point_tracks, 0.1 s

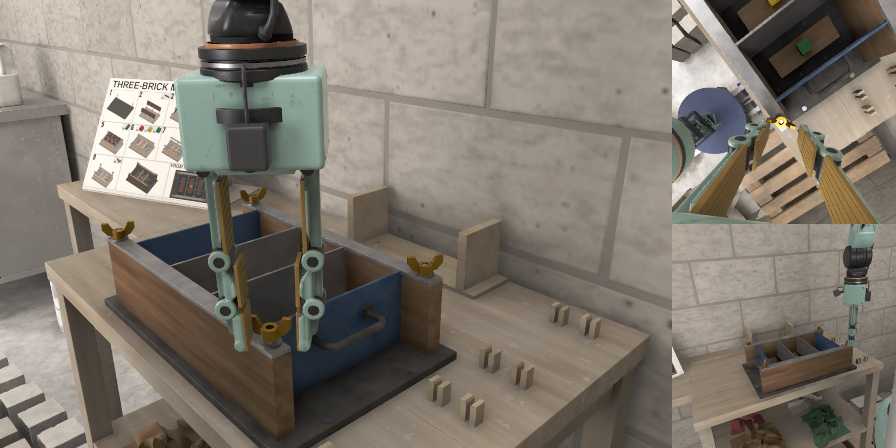R -62 96 584, 3 94 35, 100 -1 -5, 48. Base. Camera 448, -2 -94 -35
0: (263.6, 204.9, 0.542)
1: (238.0, 320.5, 0.585)
2: (306.5, 320.1, 0.582)
base: (0.000, 0.000, 0.000)

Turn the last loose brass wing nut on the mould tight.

0: (270.7, 193.4, 0.574)
1: (244.1, 304.6, 0.615)
2: (309.5, 302.7, 0.617)
